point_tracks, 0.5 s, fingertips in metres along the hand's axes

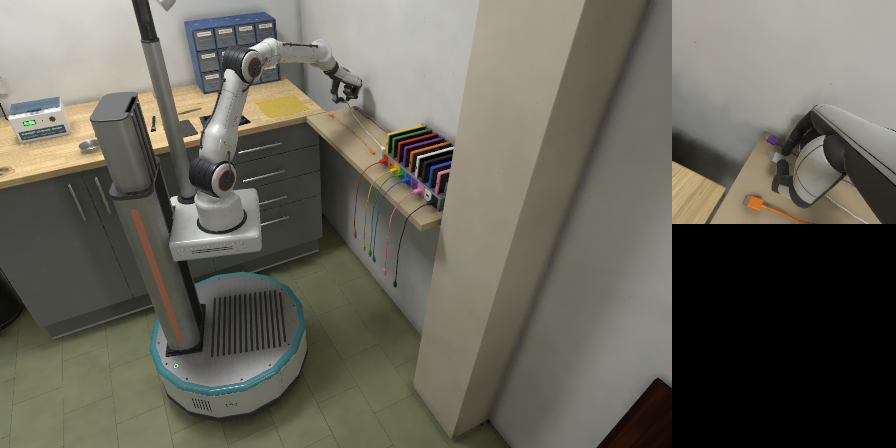R 40 -529 1932, -2 68 74, 89 -32 32, 1, tips 25 51 155, 25 82 157, 9 64 89, -14 61 79, -31 59 72. Base. Camera 1728, -1 -79 -61
0: (345.2, 75.6, 1.843)
1: (342.1, 101.6, 1.928)
2: (346.4, 100.5, 1.935)
3 thumb: (0.025, 0.051, 0.155)
4 index: (0.025, 0.082, 0.157)
5 middle: (0.009, 0.064, 0.089)
6 ring: (-0.014, 0.061, 0.079)
7 little: (-0.031, 0.059, 0.072)
base: (0.000, 0.000, 0.000)

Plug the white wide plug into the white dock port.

0: (344.9, 50.2, 1.746)
1: (342.3, 78.7, 1.832)
2: (346.9, 77.9, 1.836)
3 thumb: (0.026, 0.060, 0.151)
4 index: (0.027, 0.075, 0.154)
6 ring: (-0.014, 0.061, 0.080)
7 little: (-0.030, 0.060, 0.072)
